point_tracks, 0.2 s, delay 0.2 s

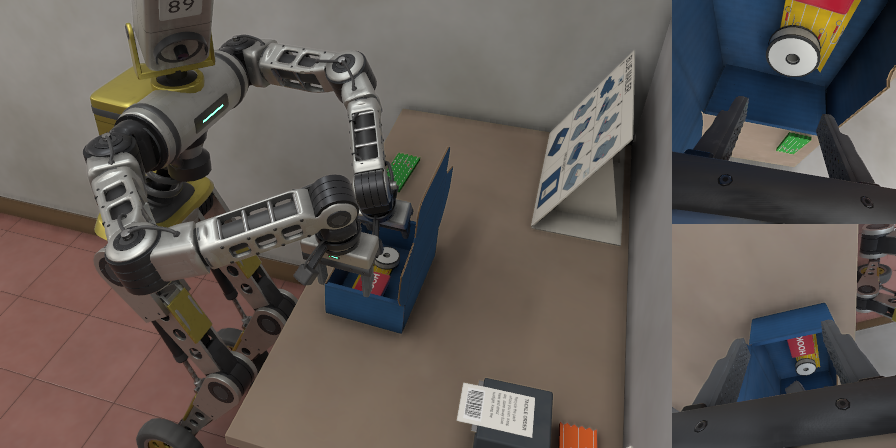R 14 95 1137, 8 60 79, -93 -23 28, 67. L 105 8 1400, 20 33 92, -93 -22 29, 64. Base. Camera 985, -1 -78 -63
0: (337.9, 238.0, 1.042)
1: (369.0, 288.0, 1.125)
2: (319.2, 274.3, 1.149)
10: (378.3, 206.3, 1.290)
11: (367.3, 222.5, 1.412)
12: (407.1, 231.8, 1.388)
base: (0.000, 0.000, 0.000)

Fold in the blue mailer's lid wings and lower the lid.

0: (383.6, 203.0, 1.041)
1: (398.8, 261.5, 1.119)
2: (363.6, 251.9, 1.134)
10: (380.9, 144.7, 1.259)
11: (370.4, 178.6, 1.369)
12: (399.8, 185.2, 1.353)
